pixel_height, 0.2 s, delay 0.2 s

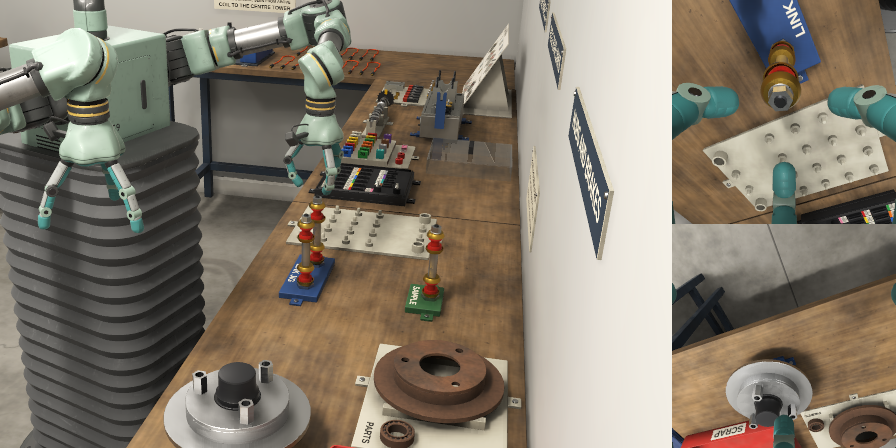R -356 493 1136, 0 100 0, 88 0 47, 142, tips 0 -82 147, 71 41 147, -71 41 147. L -19 585 1529, 0 100 -1, -99 0 12, 66, tips 0 40 144, 36 -21 143, -36 -21 143. Base. Camera 776, 1 40 91, 100 -3 0

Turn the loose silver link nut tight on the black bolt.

R098210284 L324145237500463500501t500501499i500500500m500500500 B500500500
